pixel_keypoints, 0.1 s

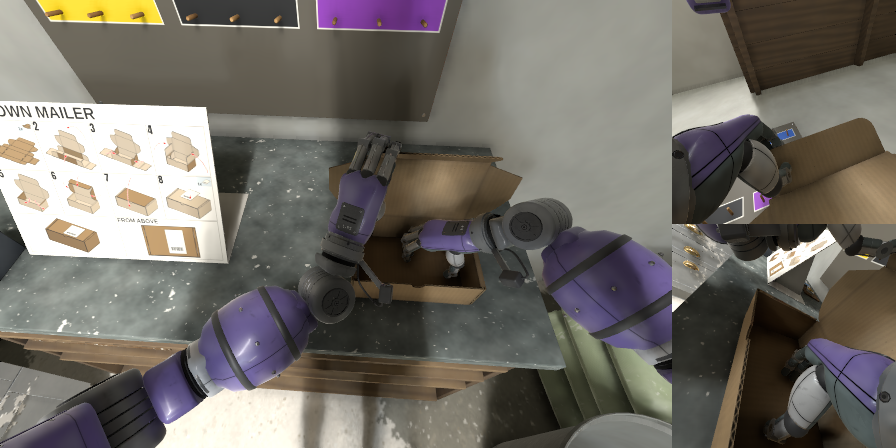R 185 80 610, 0 58 82, -88 -40 28, 66, tips 15 6 124, 21 88 125, 4 88 125, -13 90 122. L 83 -95 474, 43 -70 57, 0 63 77, 14, tips 18 -47 116, 21 -76 125, 4 -75 124, -12 -83 121. Base. Head -2 54. Camera 559, 0 -59 -81

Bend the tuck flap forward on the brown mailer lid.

R607513513612577508569549511t499500500i500501500m500501500r500500500 L521516503548452518553417495t497530508i500500501m500498501r500506500 B500500500
